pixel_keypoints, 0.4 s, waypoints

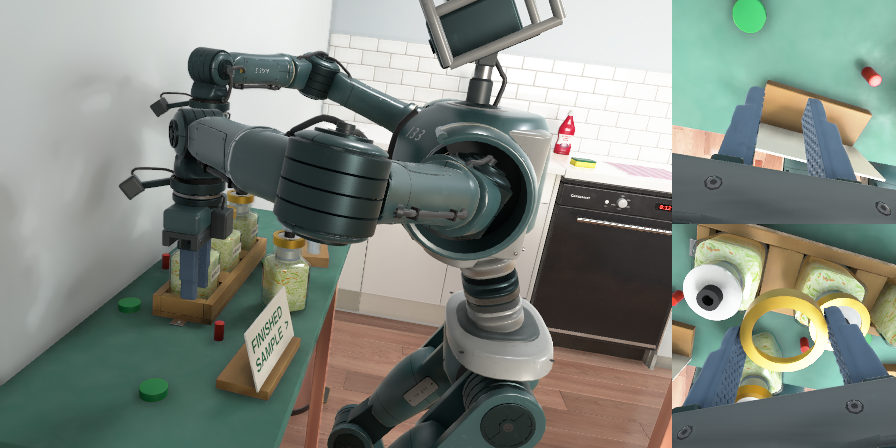R -238 -73 1003, -11 94 31, -33 -33 88, 59. L -195 83 753, -11 94 31, 14 -30 94, 30. Base. Camera 485, 11 -94 -31

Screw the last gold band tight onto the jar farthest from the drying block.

R366364442371475451355457438 L363464501365579500352599500 B500500500
